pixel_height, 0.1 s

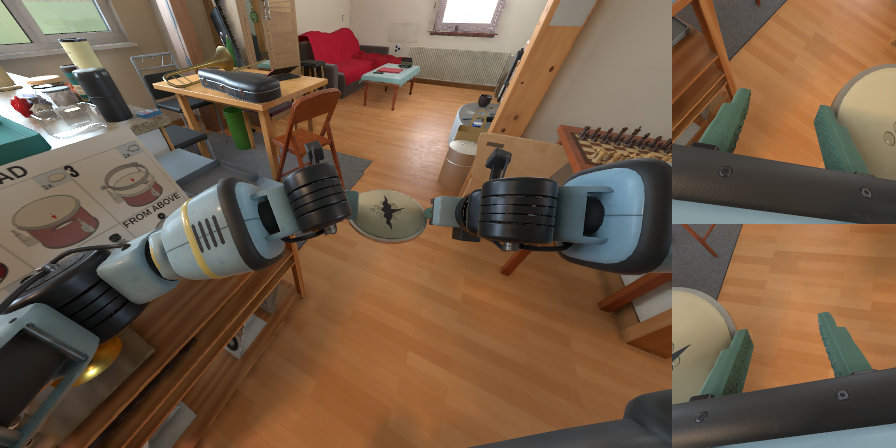R 229 312 353, 10 67 73, 99 -1 -13, 60. L -15 313 379, 4 68 74, 100 2 -6, 59. Base. Head -8 44. Camera 455, 0 69 72, 100 0 0

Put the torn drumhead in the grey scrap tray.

R441214144501497502503 L333207142500503498503 B509489512
